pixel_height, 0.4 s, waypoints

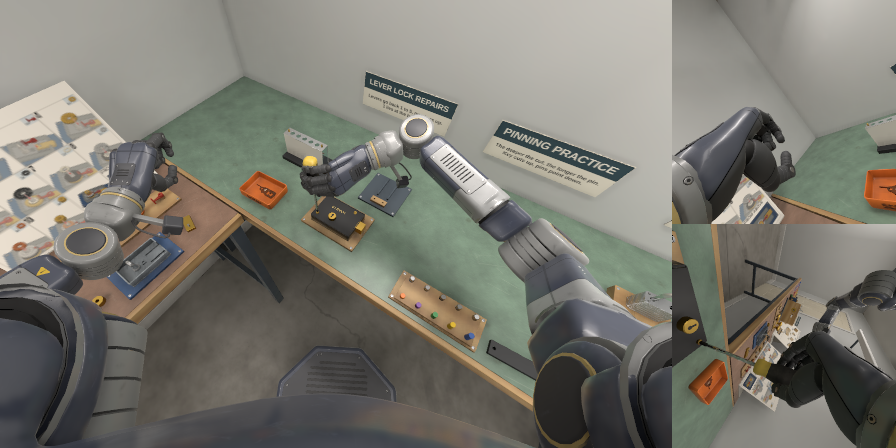R -52 449 404, -82 39 41, -44 3 -90, 25, tips 14 25 124, 21 64 125, 4 66 125, -12 64 121, -28 62 109. L -338 387 395, 1 64 77, 0 77 -64, 6, tips 18 -32 107, 18 -62 108, 7 -43 74, -10 -40 66, -21 -39 60. Base. Head 3 58. Camera 636, 0 85 53, 100 0 0

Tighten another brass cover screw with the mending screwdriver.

R312178185499548499485t503535487i499481493m501491497r500497499l500498500 L172160250500500500501t500500500i500500500m500500500r500500500l500500500 B500500500
